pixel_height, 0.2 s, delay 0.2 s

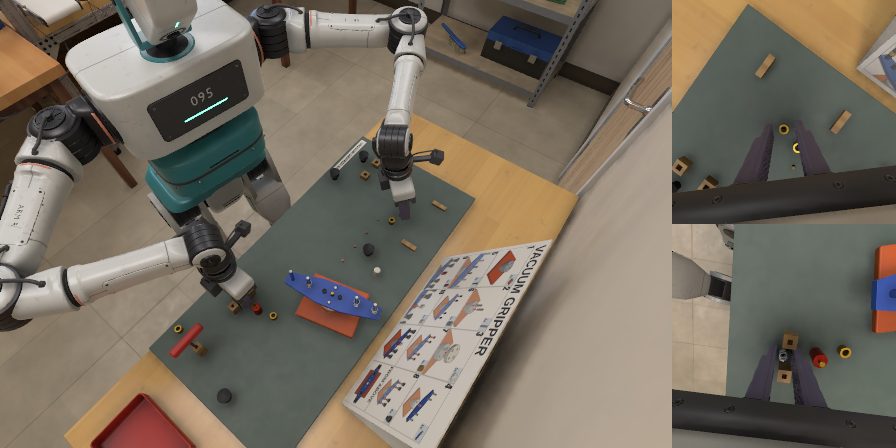R -233 836 306, 0 100 0, 79 0 -62, 22. L 161 818 537, 21 98 2, 12 0 -99, 32. Base. Camera 863, -1 86 52, 100 2 0

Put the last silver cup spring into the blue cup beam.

R239297028500500500478 B500500500
